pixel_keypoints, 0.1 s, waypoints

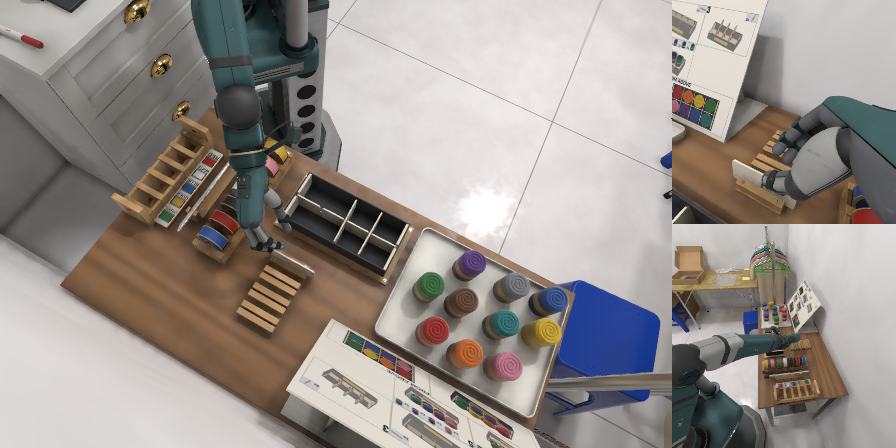R -100 21 765, 43 59 68, -38 80 -46, 20, tips 15 29 124, 21 64 125, 4 64 125. Base. Camera 1632, 7 -38 -92

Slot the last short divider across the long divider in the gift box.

R391453537439511503428532509t500500500i500500500m500500500 B500500500
